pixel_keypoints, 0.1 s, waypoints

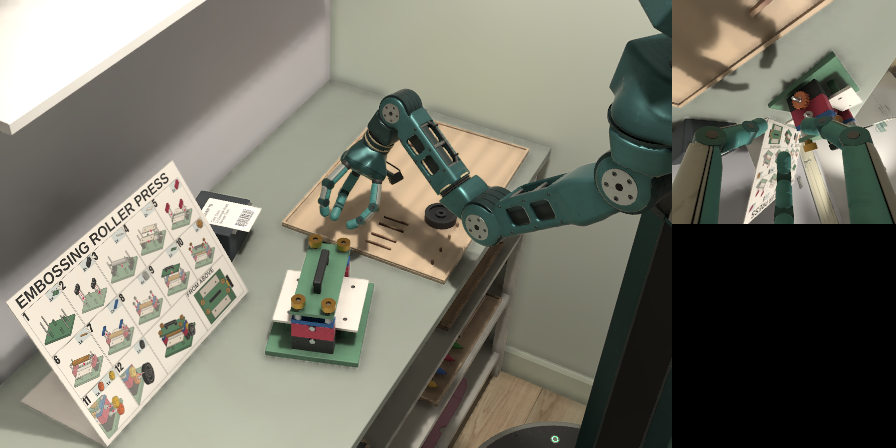R 4 -17 1852, -46 89 1, 15 9 -98, 46, tips 0 -31 152, 27 16 152, -27 16 153. Base. Camera 1303, 1 -76 -65

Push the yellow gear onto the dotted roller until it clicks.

R540397509517472524515483522t500500500i501501501m501500500 B500500500
